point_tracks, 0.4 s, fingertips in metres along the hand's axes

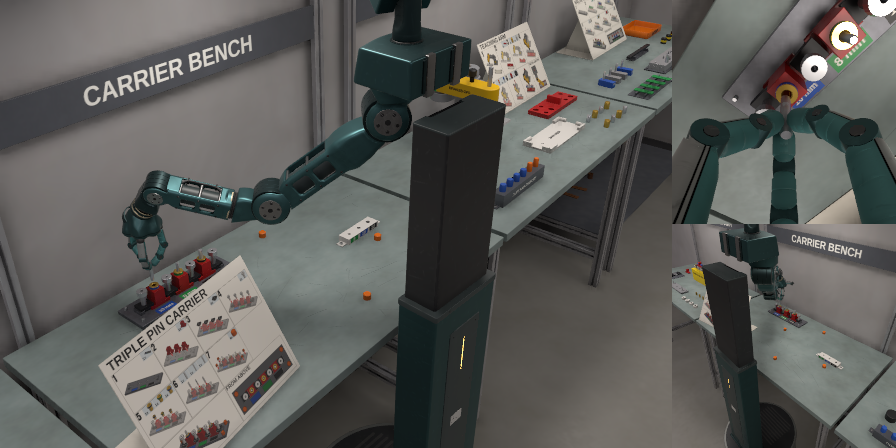R -473 97 1848, 1 85 52, 89 23 -40, 4, tips 0 -9 152, 10 6 152, -9 5 152. Base. Camera 1174, -1 -85 -52
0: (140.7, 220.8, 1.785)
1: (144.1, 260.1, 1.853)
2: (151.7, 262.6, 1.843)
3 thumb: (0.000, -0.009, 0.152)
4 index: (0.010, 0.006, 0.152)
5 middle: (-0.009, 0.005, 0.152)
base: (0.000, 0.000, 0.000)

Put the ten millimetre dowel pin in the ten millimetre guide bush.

0: (141.7, 224.6, 1.794)
1: (145.9, 264.6, 1.858)
2: (152.1, 266.4, 1.850)
3 thumb: (0.000, 0.002, 0.146)
4 index: (-0.005, -0.003, 0.142)
5 middle: (0.006, -0.003, 0.143)
